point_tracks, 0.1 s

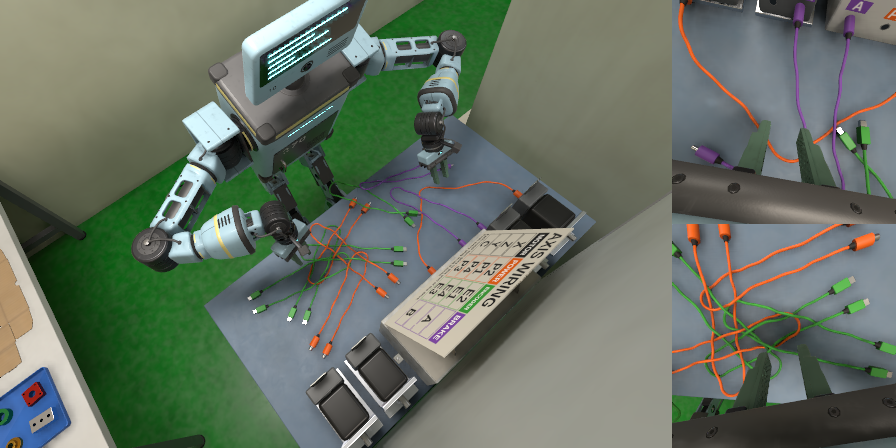R -101 98 1123, 28 54 79, -57 76 -32, 31. L 358 -160 1262, 35 72 60, -80 57 -21, 31. Base. Camera 1198, -7 -43 -90
0: (286.8, 234.9, 1.028)
1: (306.8, 248.7, 1.131)
2: (296.8, 262.0, 1.115)
10: (433.2, 146.5, 1.189)
11: (434.4, 180.1, 1.256)
12: (445.4, 172.1, 1.267)
base: (0.000, 0.000, 0.000)

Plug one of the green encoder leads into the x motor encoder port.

0: (286.8, 235.0, 1.028)
1: (306.9, 248.8, 1.131)
2: (296.8, 262.1, 1.115)
10: (420.1, 158.3, 1.189)
11: (422.7, 191.3, 1.256)
12: (433.5, 182.8, 1.267)
